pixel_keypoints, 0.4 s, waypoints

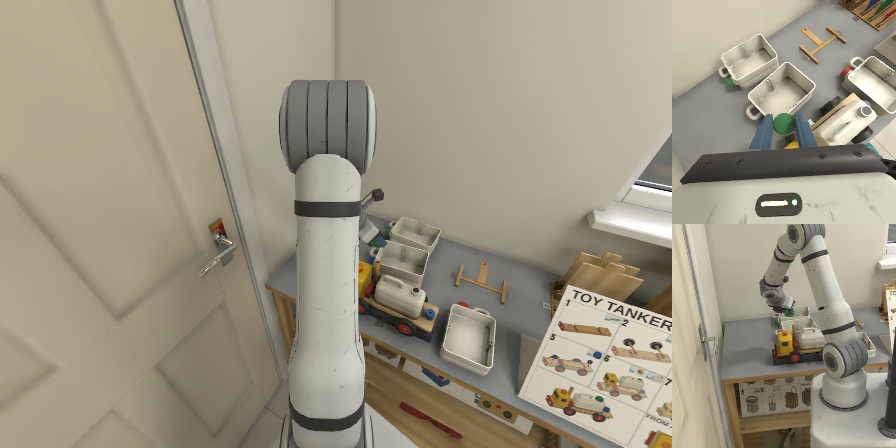R 124 44 840, 57 42 71, 45 57 -69, 30. Base. Head -51 39. Camera 1533, 0 -78 -63

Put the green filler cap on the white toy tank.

R536520431560547411564564412
